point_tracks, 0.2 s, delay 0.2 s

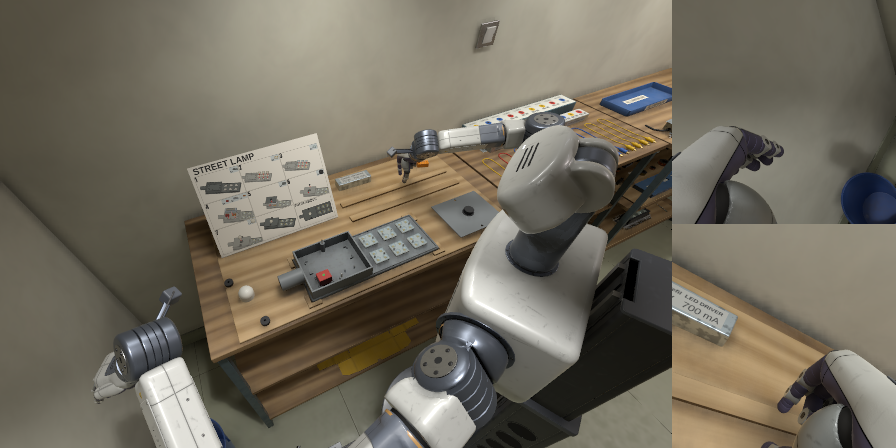R 244 -178 1208, 2 70 72, -19 -70 69, 17, tips 15 24 125, 15 69 126, 6 43 74, -10 40 67, -21 39 59. L -368 301 634, 3 69 73, 100 2 -6, 96, tips 15 12 123, 21 -106 124, 4 -106 125, -13 -107 122, -28 -104 102. Base. Camera 854, -4 -69 -72
0: (405.8, 146.5, 1.122)
1: (403.0, 177.7, 1.195)
2: (399.8, 171.7, 1.221)
3: (0.015, 0.024, 0.125)
4: (0.015, 0.069, 0.126)
5: (0.006, 0.043, 0.074)
6: (-0.010, 0.040, 0.067)
7: (-0.021, 0.039, 0.059)
10: (111.2, 354.1, 0.546)
11: (173.1, 380.1, 0.630)
12: (115.3, 377.4, 0.637)
13: (0.015, 0.012, 0.123)
14: (0.021, -0.106, 0.124)
15: (0.004, -0.106, 0.125)
16: (-0.013, -0.107, 0.122)
17: (-0.028, -0.104, 0.102)
base: (0.000, 0.000, 0.000)

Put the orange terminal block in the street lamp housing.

0: (420.7, 132.3, 1.197)
1: (417.4, 162.4, 1.271)
2: (414.6, 157.0, 1.296)
3: (0.015, 0.025, 0.125)
5: (0.006, 0.043, 0.075)
6: (-0.010, 0.040, 0.066)
7: (-0.022, 0.039, 0.059)
10: (111.2, 354.2, 0.547)
11: (173.0, 380.4, 0.630)
12: (115.2, 377.6, 0.637)
